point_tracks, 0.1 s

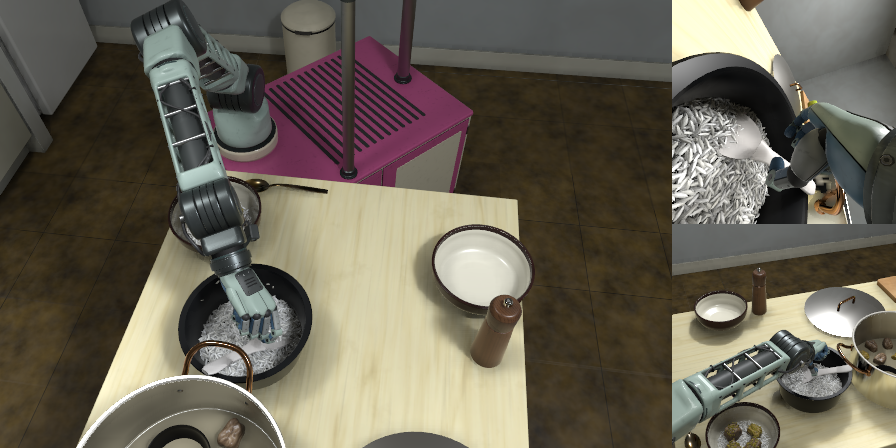R -133 181 919, -16 88 44, 76 39 -51, 20, tips 14 16 90, 14 62 91, 5 37 63, -8 34 55, -18 33 50. Camera 913, -2 -61 -79
0: (260.3, 272.0, 0.865)
1: (244.4, 328.5, 0.929)
2: (261.6, 340.8, 0.908)
3: (0.014, 0.016, 0.090)
4: (0.014, 0.062, 0.091)
5: (0.005, 0.037, 0.063)
6: (-0.008, 0.034, 0.055)
7: (-0.018, 0.033, 0.050)

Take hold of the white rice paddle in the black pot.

0: (258.3, 281.7, 0.875)
1: (242.7, 336.9, 0.939)
2: (259.7, 349.3, 0.918)
4: (0.013, 0.062, 0.091)
